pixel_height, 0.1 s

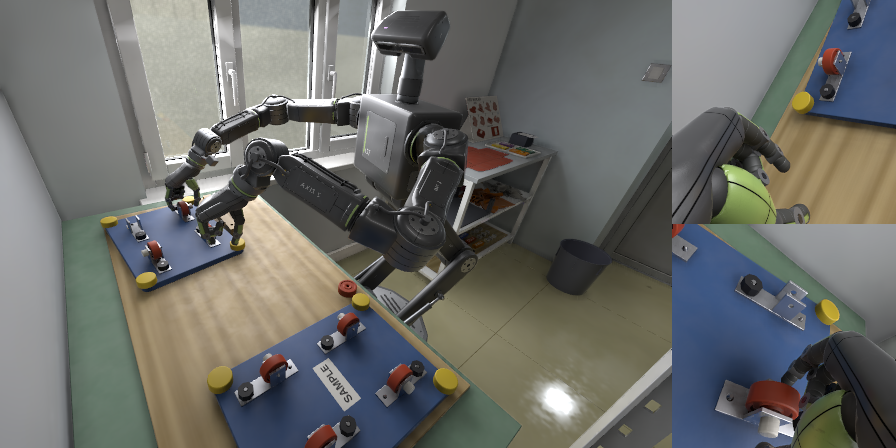R -456 503 877, 0 100 0, -83 0 -56, 35, tips 15 12 124, 15 81 125, 6 44 74, -10 40 65, -22 40 58. L -213 389 543, 0 100 0, 100 0 5, 19, tips 15 -23 125, 15 -71 126, 6 -43 74, -9 -40 66, -21 -39 59. Base. Camera 565, 4 52 85, 100 -8 0

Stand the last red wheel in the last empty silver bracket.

R183200077500500500499t500500500i500500500m500500500r500501500l500499501 L228240172503507498522t500514500i500486500m500500500r500500500l500500501 B500500500
